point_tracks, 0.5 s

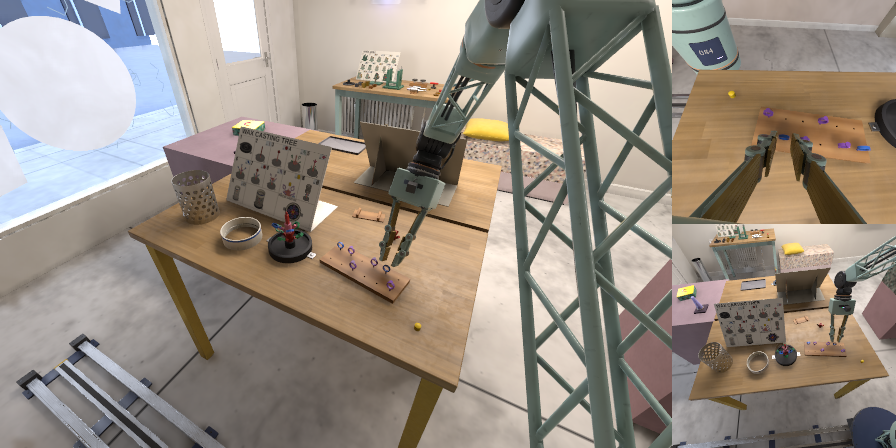R 159 91 855, -31 93 20, -79 -37 50, 27. Base. Camera 651, 0 -80 -59
0: (405.2, 215.6, 0.831)
1: (397.7, 258.1, 0.843)
2: (383.3, 251.3, 0.867)
base: (0.000, 0.000, 0.000)

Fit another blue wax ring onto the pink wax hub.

0: (402.3, 222.8, 0.836)
1: (394.9, 264.9, 0.848)
2: (380.6, 257.9, 0.871)
